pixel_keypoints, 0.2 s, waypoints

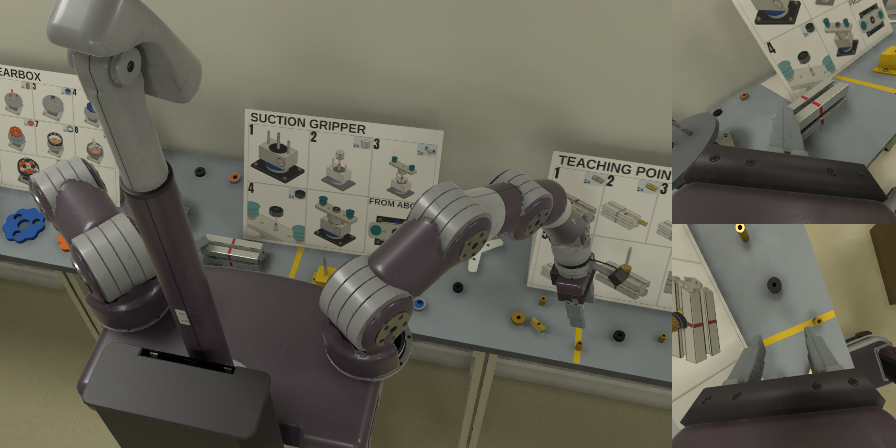R 491 170 1568, 31 72 62, -46 68 -57, 56. L -291 42 1701, 68 -42 60, 58 81 -8, 0. Base. Camera 1417, -5 -61 -79

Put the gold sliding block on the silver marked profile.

R741572492745604500737649501 L322567502369535503364524503 B500500500
